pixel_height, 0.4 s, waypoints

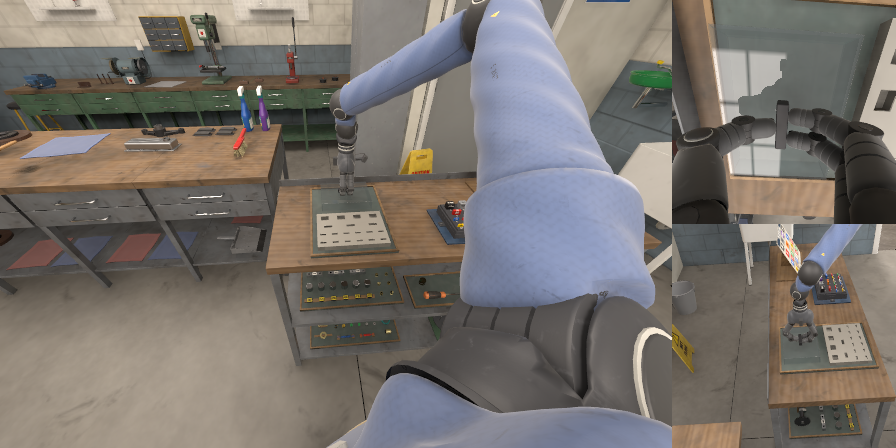R 38 556 868, 0 100 0, 8 0 -100, 11, tips 0 -20 159, 15 13 161, -15 14 160. Base. Head -37 40. Camera 611, 0 65 76, 100 0 0

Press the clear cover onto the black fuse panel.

R344190055500500500489t500522488i500484490m500484491 E501500
